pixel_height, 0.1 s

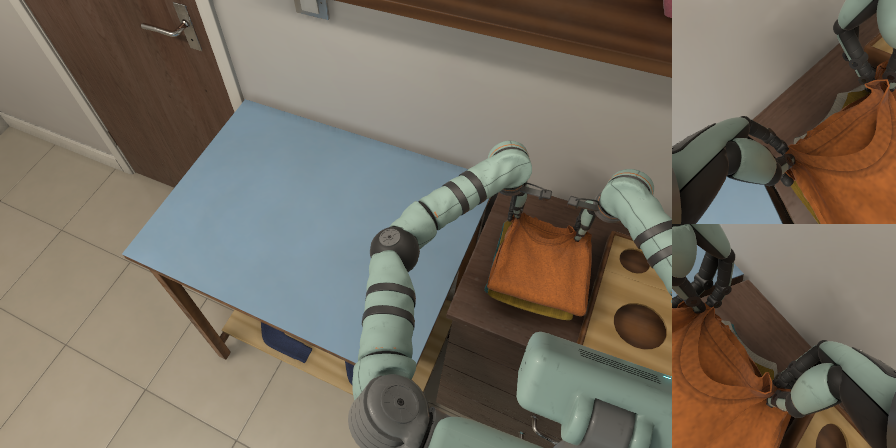R 425 1044 628, -25 92 -30, 31 37 88, 4, tips 12 31 105, 19 44 106, 3 52 103. L 301 1046 682, -4 92 -39, -43 -37 -82, 0, tips 17 -47 99, 17 -56 104, 4 -30 101. Base. Camera 1125, -8 83 55, 100 10 0

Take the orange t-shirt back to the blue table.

R578231087502500499496t506537478i495472483m501495498 L515214086502500499500t501481487i500518493m501504497 B500500500
